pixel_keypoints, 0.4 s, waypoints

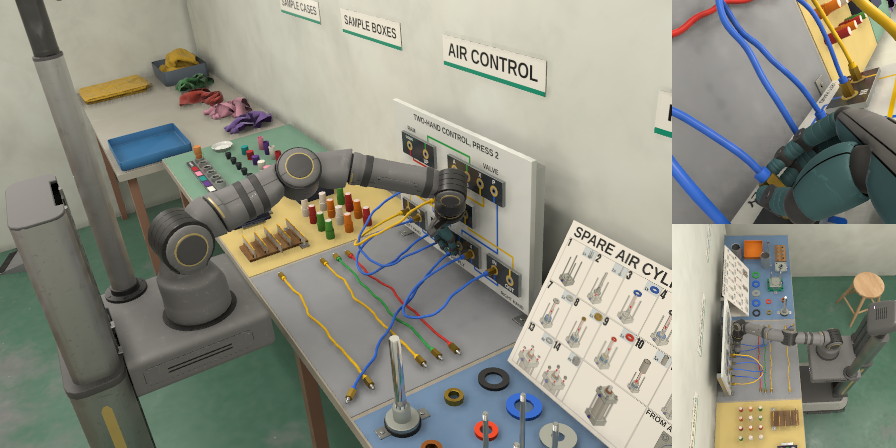R 264 59 1500, 44 80 40, -40 -23 89, 10, tips 14 29 104, 18 51 105, 3 52 105. Base. Camera 881, -12 -87 -48

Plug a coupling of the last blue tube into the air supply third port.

R593468499615534502611531496t499507498i499495499m500498499 B500500500
